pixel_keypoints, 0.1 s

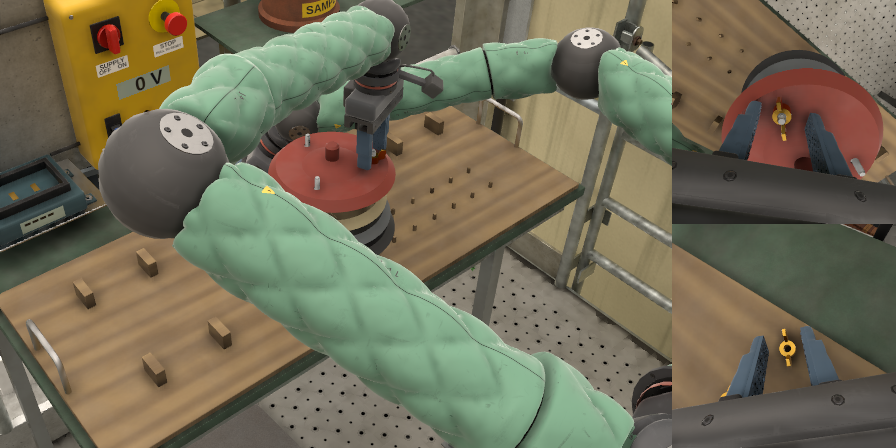R -202 -79 1583, -65 53 55, 10 -66 75, 34. L 56 -112 1283, -1 75 66, -45 59 -67, 46. Base. Camera 1043, 1 -75 -66

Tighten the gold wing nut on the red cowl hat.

R432383500 L538292501532398511539385490 B500500500
